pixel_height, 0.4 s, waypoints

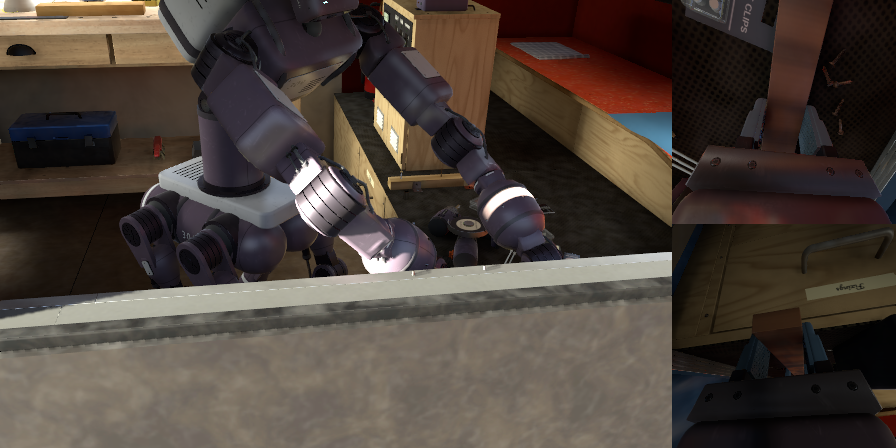R 275 862 1118, 42 90 7, -15 0 99, 42. L 508 861 1155, 33 94 6, 15 1 -99, 41. Camera 883, 1 47 88, 100 -1 0

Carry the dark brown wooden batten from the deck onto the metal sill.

R451314067500500500490 L552305068500500500490
